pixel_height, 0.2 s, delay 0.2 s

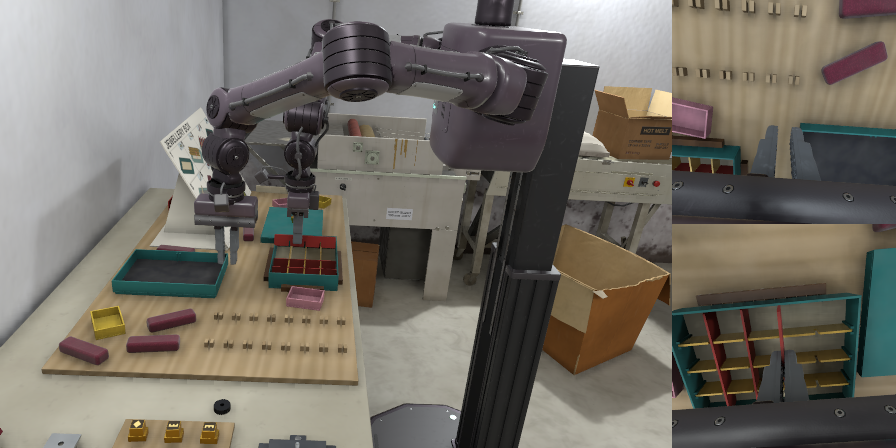R -58 514 1142, 0 100 1, -2 -1 100, 2. L -182 469 932, 0 100 0, -100 0 -1, 13. Base. Camera 592, 2 38 92, 100 -6 0

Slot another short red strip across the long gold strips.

R298237078499499499498 B500500500
